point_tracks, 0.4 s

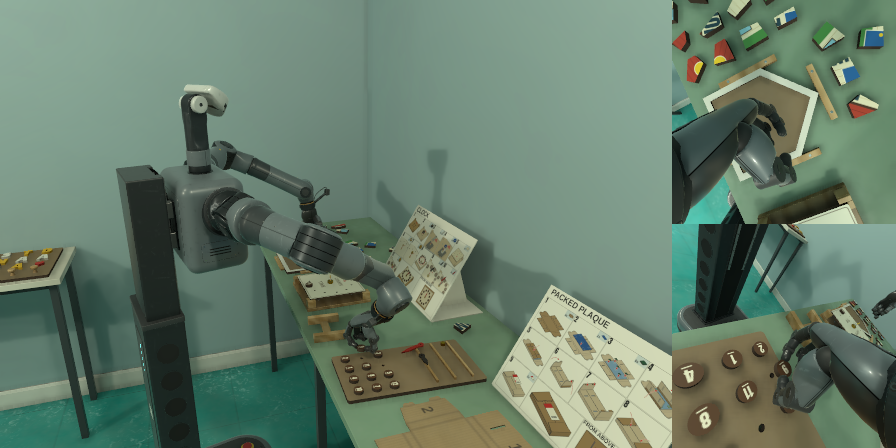R 74 353 1433, 4 95 32, -70 -20 68, 10, tips 17 27 108, 26 64 109, 6 44 69, -13 40 61. L -59 63 2079, 43 85 -32, 26 -46 -85, 14, tips 17 -25 107, 26 -68 109, 6 -44 74, -13 -40 67. Base. Camera 830, -2 -95 -32
0: (360.4, 310.1, 1.395)
1: (365.2, 350.1, 1.423)
2: (357.4, 346.2, 1.443)
3: (0.017, 0.027, 0.108)
4: (0.026, 0.064, 0.109)
5: (0.006, 0.044, 0.069)
6: (-0.013, 0.040, 0.061)
10: (308.6, 213.8, 2.118)
11: (321.6, 236.6, 2.065)
12: (319.6, 240.2, 2.094)
13: (0.017, -0.025, 0.107)
14: (0.026, -0.068, 0.109)
15: (0.006, -0.044, 0.074)
16: (-0.013, -0.040, 0.067)
base: (0.000, 0.000, 0.000)

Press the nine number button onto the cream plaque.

0: (353.3, 282.8, 1.449)
1: (356.6, 321.1, 1.482)
2: (351.6, 318.8, 1.495)
3: (0.018, 0.033, 0.106)
4: (0.026, 0.059, 0.107)
5: (0.006, 0.044, 0.066)
6: (-0.013, 0.041, 0.058)
10: (308.5, 213.8, 2.118)
11: (321.5, 236.6, 2.065)
12: (319.5, 240.2, 2.094)
14: (0.026, -0.067, 0.109)
